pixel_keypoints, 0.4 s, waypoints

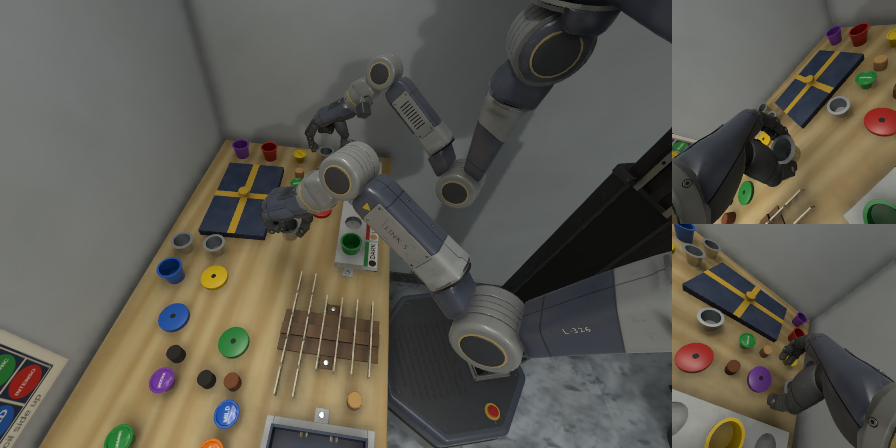R -22 -202 805, -6 64 77, -98 -18 8, 56, tips 15 11 125, 24 82 125, 7 82 126, -10 41 66, -22 39 60. L -94 9 616, -6 63 77, 93 32 -19, 29, tips 15 -25 124, 24 -69 125, 6 -69 125, -10 -43 57, -22 -41 52. Base. Camera 595, 4 -63 -77

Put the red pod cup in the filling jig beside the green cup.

R456307532472374527445366530t500500500i500500500m500500500r500500500l500500500 L500440525503509520491496524t501494499i499504499m500503499r500501500l501501501 B500500500
